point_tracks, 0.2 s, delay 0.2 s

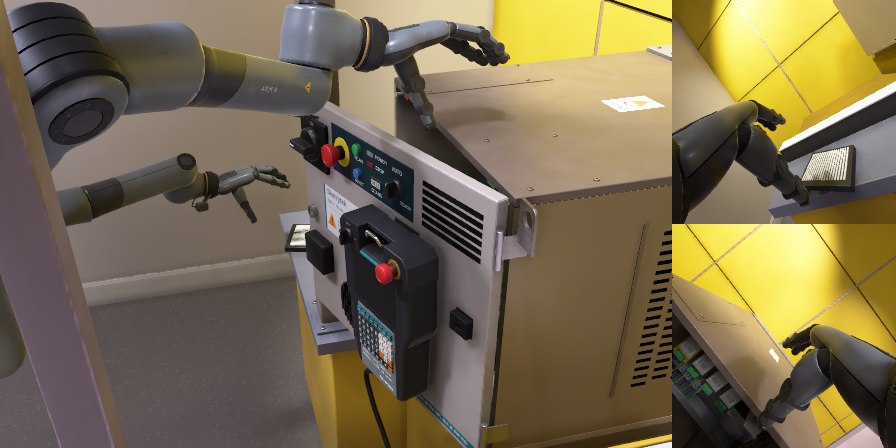R 163 -181 903, 66 64 39, 67 -74 9, 96, tips 17 -13 122, 29 106 123, 6 107 125, -18 107 121. L -166 -58 1659, 64 54 54, -66 75 3, 96, tips 17 13 122, 29 -105 124, 6 -107 124, -18 -107 121. Camera 1456, -5 -87 -48
0: (401.3, 19.4, 0.856)
1: (428.3, 119.0, 0.898)
2: (484.8, 56.5, 0.908)
3: (0.017, -0.013, 0.122)
4: (0.029, 0.106, 0.123)
5: (0.006, 0.107, 0.125)
6: (-0.018, 0.107, 0.121)
10: (232.2, 170.8, 1.594)
11: (252.1, 217.0, 1.661)
12: (283.1, 181.7, 1.657)
13: (0.017, 0.013, 0.122)
14: (0.029, -0.105, 0.124)
15: (0.006, -0.107, 0.124)
16: (-0.018, -0.107, 0.121)

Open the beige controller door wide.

0: (389.5, 46.0, 0.861)
1: (417.1, 143.7, 0.904)
2: (473.4, 81.1, 0.913)
4: (0.029, 0.106, 0.124)
10: (232.2, 170.9, 1.595)
11: (252.1, 217.0, 1.661)
12: (283.0, 181.9, 1.658)
16: (-0.018, -0.106, 0.121)
